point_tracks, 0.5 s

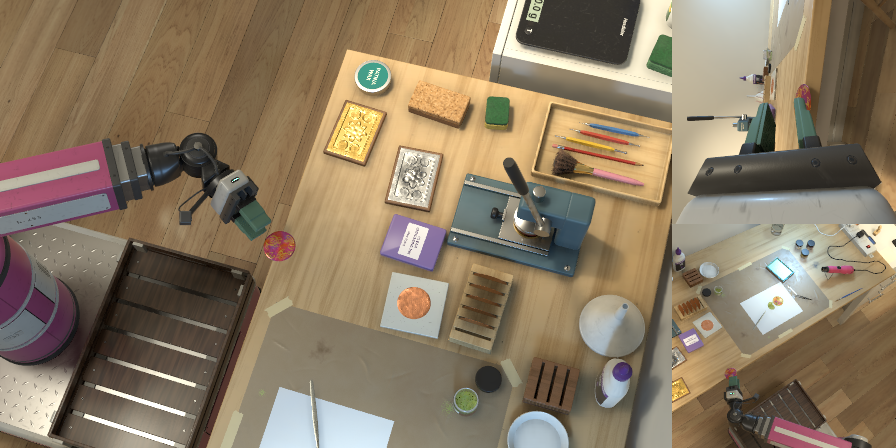R -149 5 1790, 64 75 -18, -31 47 83, 26. Camera 1685, -8 -37 -93
0: (217.8, 178.7, 1.812)
1: (259.6, 219.8, 1.771)
2: (253.7, 231.1, 1.810)

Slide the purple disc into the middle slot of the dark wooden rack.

0: (219.7, 185.7, 1.858)
1: (254.8, 224.7, 1.799)
2: (257.5, 233.8, 1.842)
